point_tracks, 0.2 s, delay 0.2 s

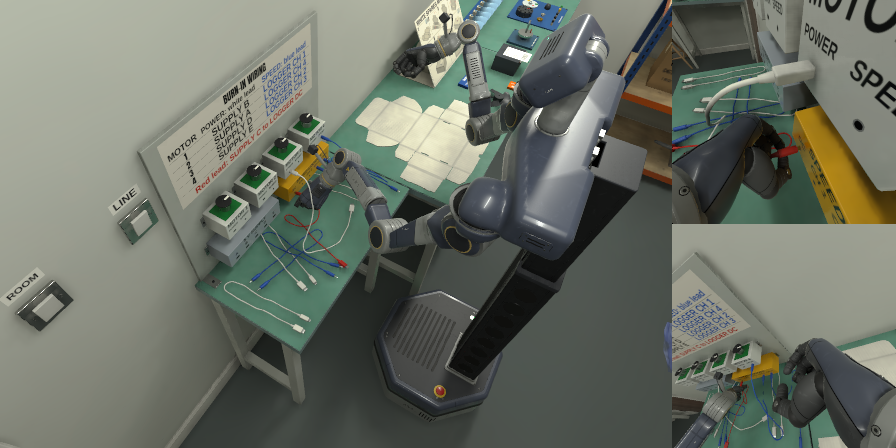R 208 -470 1389, -56 83 -3, -67 -43 60, 6, tips 17 32 106, 18 63 108, 6 43 74, -10 40 66, -21 39 60. L -120 -84 1478, -40 15 90, 52 -77 37, 0, tips 16 -42 106, 20 -50 107, 6 -45 61, -10 -43 56, -22 -42 51. Base. Camera 1216, 2 -59 -81
0: (420.9, 45.0, 1.392)
1: (403.4, 76.7, 1.381)
2: (397.1, 74.8, 1.397)
3: (0.017, 0.032, 0.106)
4: (0.018, 0.063, 0.108)
5: (0.006, 0.043, 0.074)
6: (-0.010, 0.040, 0.066)
7: (-0.021, 0.039, 0.060)
10: (312.3, 190.4, 1.370)
11: (301.2, 196.0, 1.481)
12: (298.0, 200.5, 1.474)
13: (0.016, -0.042, 0.106)
14: (0.020, -0.050, 0.107)
15: (0.006, -0.045, 0.061)
16: (-0.010, -0.043, 0.056)
17: (-0.022, -0.042, 0.051)
base: (0.000, 0.000, 0.000)

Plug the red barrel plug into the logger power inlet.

0: (420.7, 45.0, 1.393)
1: (403.2, 76.7, 1.381)
2: (396.8, 74.8, 1.397)
5: (0.006, 0.044, 0.073)
10: (311.1, 191.5, 1.376)
11: (300.3, 197.0, 1.488)
12: (297.0, 201.4, 1.480)
13: (0.022, -0.064, 0.089)
14: (0.025, -0.029, 0.090)
15: (0.007, -0.045, 0.063)
17: (-0.021, -0.042, 0.051)
